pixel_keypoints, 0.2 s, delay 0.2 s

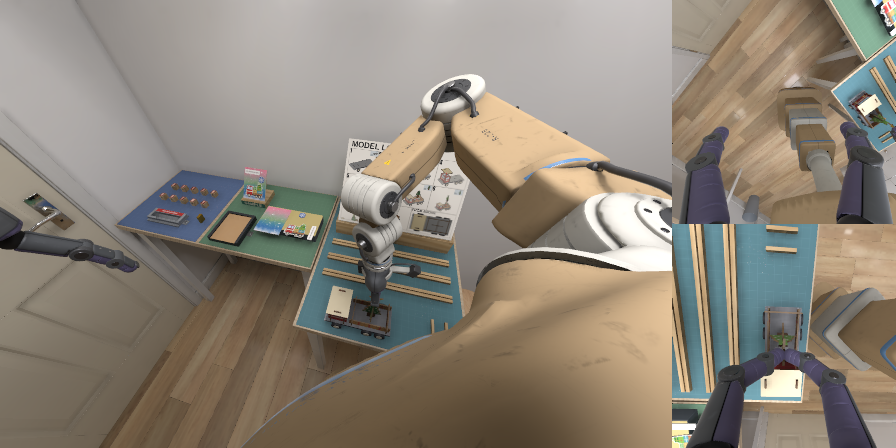R 103 179 564, 13 70 70, -23 71 -66, 0, tips 0 -7 145, 0 7 146. L -344 87 273, 0 67 74, 81 -44 39, 126, tips 0 75 146, 0 -74 147. Base. Head -36 48. Camera 1568, 0 -67 -75

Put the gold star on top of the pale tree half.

R540565506540599504539610504t500511495i500483491 L112510500290559500139660500 B500500500 E500500
